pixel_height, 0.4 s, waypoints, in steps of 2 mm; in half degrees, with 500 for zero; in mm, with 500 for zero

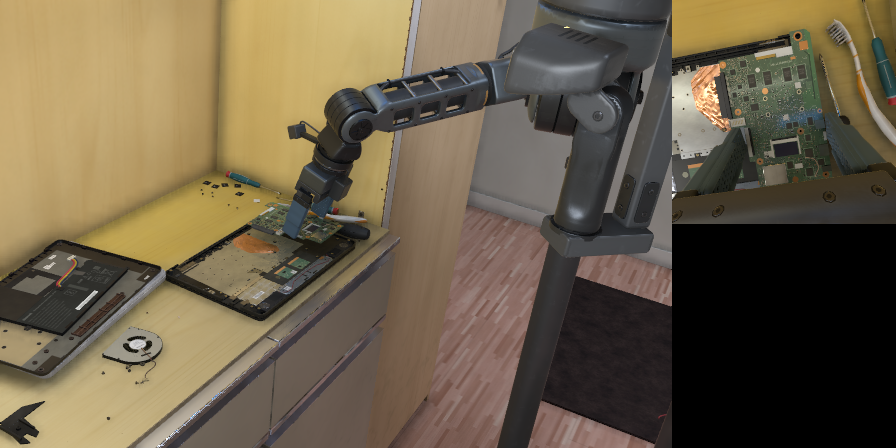R 9 637 1237, -25 95 17, 50 -2 86, 85. Camera 1467, 5 46 89, 100 -10 0

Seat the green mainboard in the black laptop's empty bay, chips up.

R304221411499498500492
